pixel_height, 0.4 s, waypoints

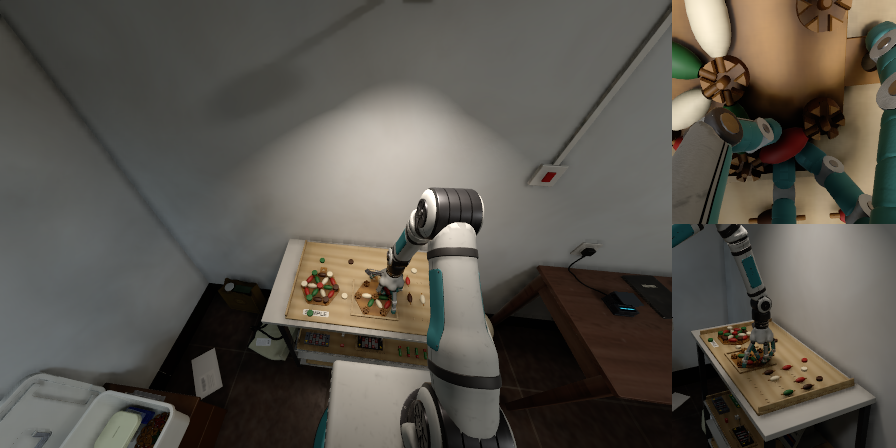R 230 916 490, 0 100 0, 92 0 40, 17, tips 0 -17 146, 89 -29 145, 10 14 146, -10 13 146, -89 -29 145. Base. Camera 954, 0 71 70, 100 0 0

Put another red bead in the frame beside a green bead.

R386290037500500500503t500498499i500500500m501501500r499501500l500500500
